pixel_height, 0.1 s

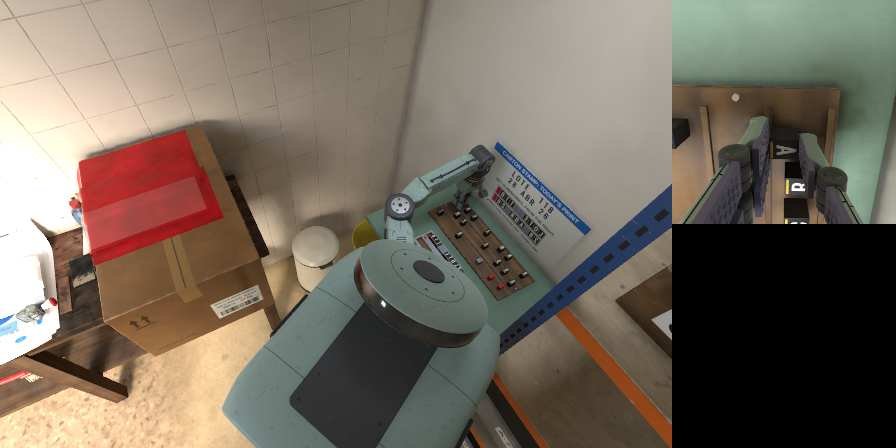R 504 1172 916, 0 100 0, 89 0 46, 21. Base. Camera 1209, 0 82 57, 100 0 0

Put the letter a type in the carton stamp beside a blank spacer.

R462197066500500500495
